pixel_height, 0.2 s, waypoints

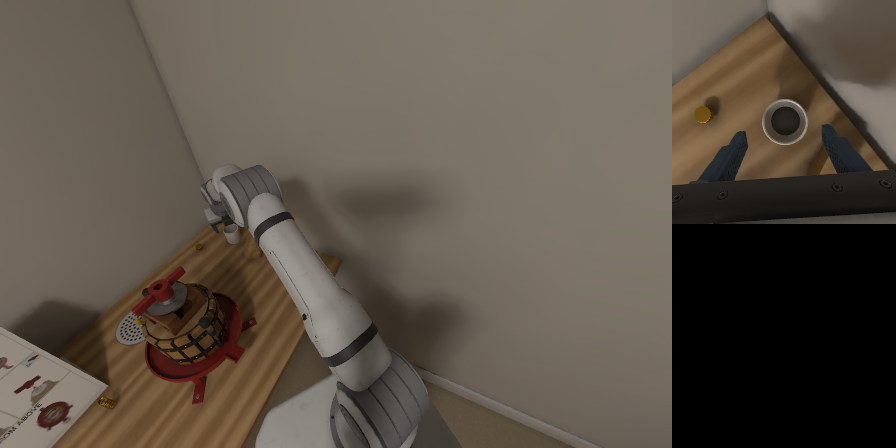R -409 668 708, -19 93 31, 84 -1 54, 80. Base. Camera 765, 0 68 73, 100 0 0

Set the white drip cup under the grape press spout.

R228224095501499501500 B500500500
